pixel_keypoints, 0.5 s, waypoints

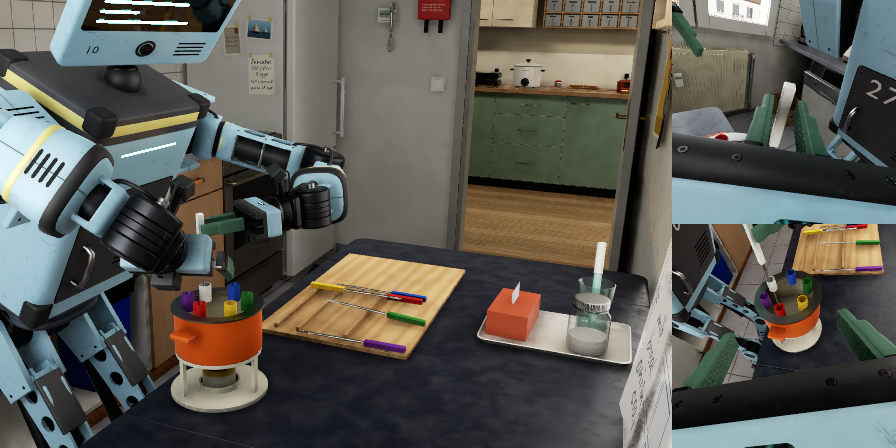R -214 66 1009, 5 27 96, 100 3 -6, 110. L -226 6 1210, -87 18 -45, -49 -24 84, 23. Base. Camera 1369, 2 -96 -27

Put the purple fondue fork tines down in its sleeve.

R328538500 L454476521390494512401503519
